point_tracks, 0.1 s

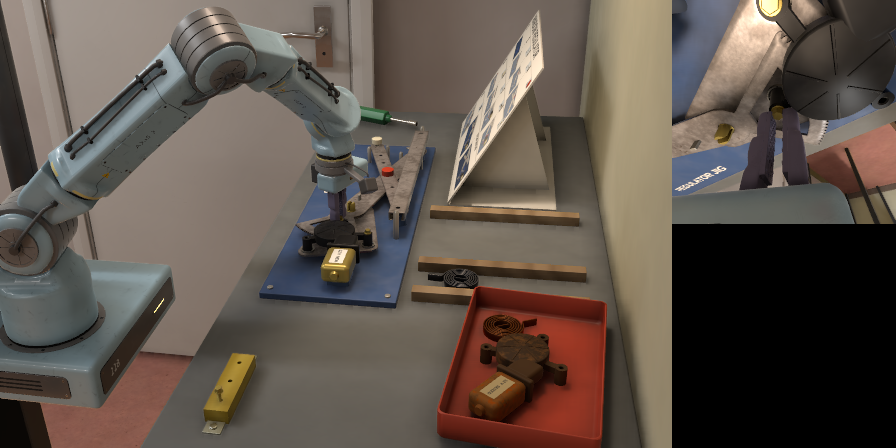R 1 -20 1520, 4 89 45, -60 39 -70, 8. Base. Camera 727, -4 -89 -46
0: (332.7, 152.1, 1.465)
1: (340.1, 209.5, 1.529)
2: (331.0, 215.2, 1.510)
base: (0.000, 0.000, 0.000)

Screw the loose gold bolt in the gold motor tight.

0: (333.3, 151.6, 1.467)
1: (340.8, 210.4, 1.526)
2: (331.4, 213.2, 1.517)
